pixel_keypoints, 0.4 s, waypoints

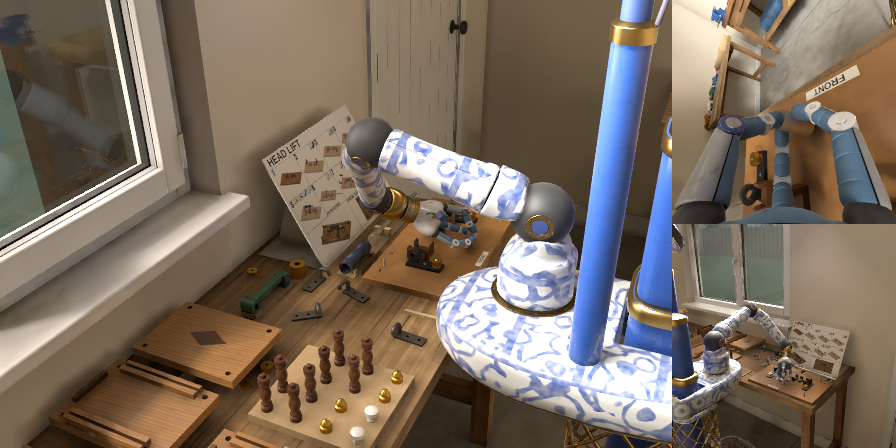R 323 20 1687, 92 32 21, -38 82 42, 15, tips 0 -9 143, 19 8 146, -16 6 146. Base. Camera 893, -5 -88 -47

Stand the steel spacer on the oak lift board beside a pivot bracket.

R588465492633488496629498494t500505498i486496494m515495493 B500500500
